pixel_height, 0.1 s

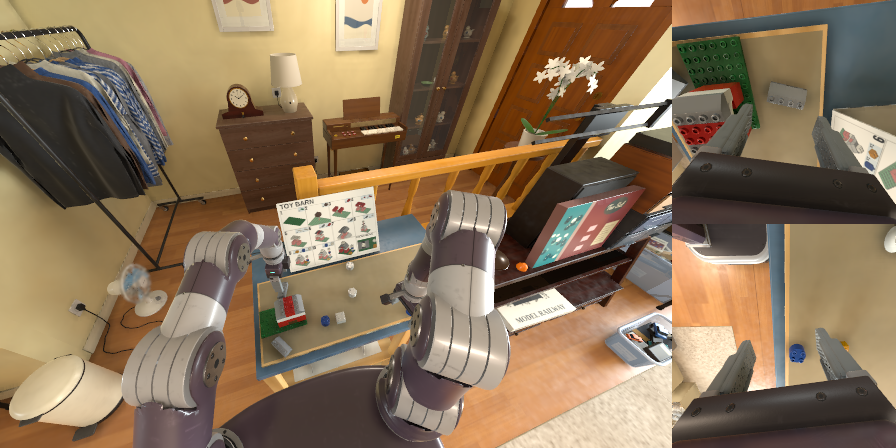R 223 717 334, 0 100 1, -45 -1 89, 76. L -203 716 459, 1 100 -2, -2 2 100, 76. Base. Camera 821, 0 69 72, 100 0 0

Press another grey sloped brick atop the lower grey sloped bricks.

R403311104500500500500 L280282067501506501500 B500500500
